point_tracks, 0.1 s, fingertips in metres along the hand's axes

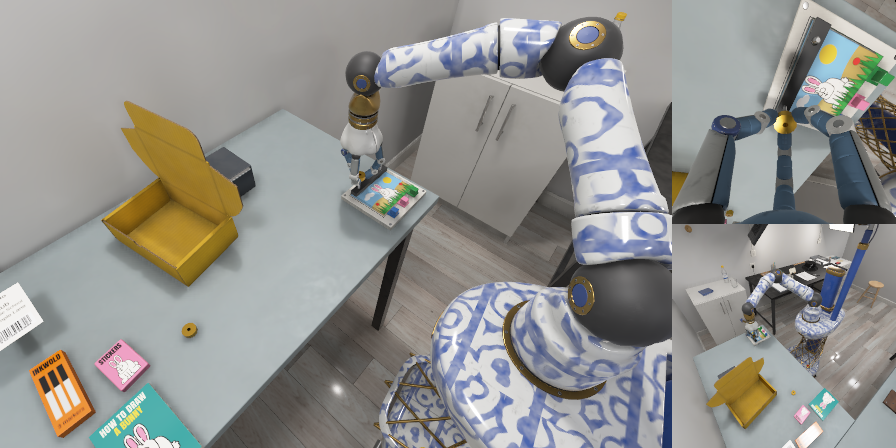R 56 -119 825, 1 62 79, 65 59 -47, 19, tips 0 -16 146, 16 9 146, -15 10 145. Base. Camera 651, 2 -62 -78
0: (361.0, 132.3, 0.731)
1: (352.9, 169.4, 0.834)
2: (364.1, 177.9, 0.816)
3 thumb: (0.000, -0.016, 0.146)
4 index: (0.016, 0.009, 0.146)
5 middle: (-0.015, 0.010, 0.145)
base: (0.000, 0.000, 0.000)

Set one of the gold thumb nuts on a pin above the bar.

0: (360.8, 133.1, 0.733)
1: (354.9, 171.6, 0.833)
2: (361.8, 176.9, 0.821)
3 thumb: (0.000, 0.003, 0.135)
4 index: (-0.010, -0.006, 0.128)
5 middle: (0.009, -0.002, 0.130)
